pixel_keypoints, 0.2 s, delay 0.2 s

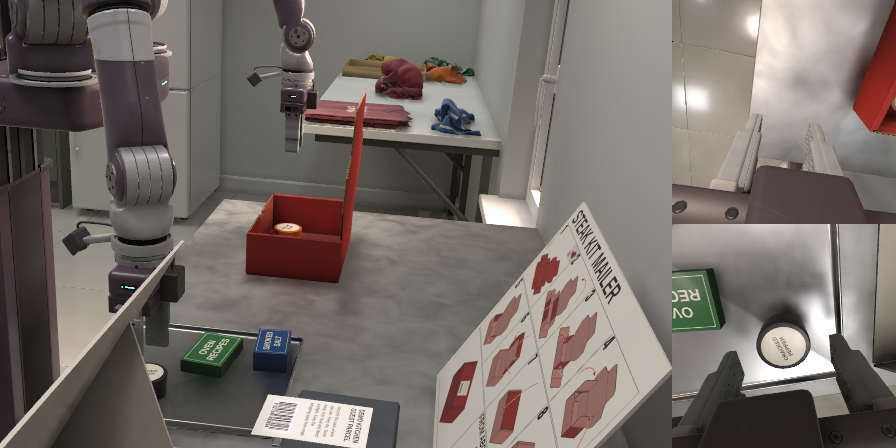R -232 156 951, -6 94 32, -12 32 -94, 80. L -88 -168 1644, -6 94 33, -11 32 -94, 40. Base. Camera 526, 6 -94 -32

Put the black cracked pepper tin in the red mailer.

R309586511324693509295752510 L460294500 B500500500
